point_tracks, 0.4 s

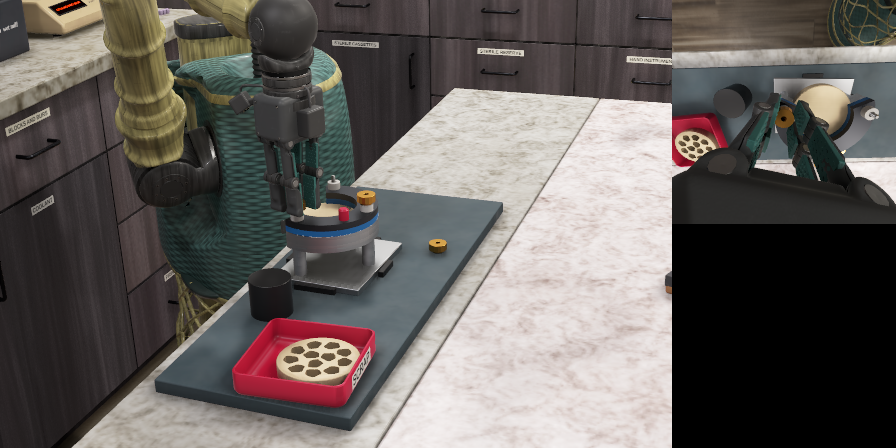R -55 -37 1442, 5 92 40, 66 -33 68, 21. Camera 1700, -5 -92 -40
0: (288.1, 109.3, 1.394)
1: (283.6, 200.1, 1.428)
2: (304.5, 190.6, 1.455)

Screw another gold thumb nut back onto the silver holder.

0: (288.1, 108.7, 1.393)
1: (280.4, 201.0, 1.423)
2: (307.5, 188.6, 1.459)
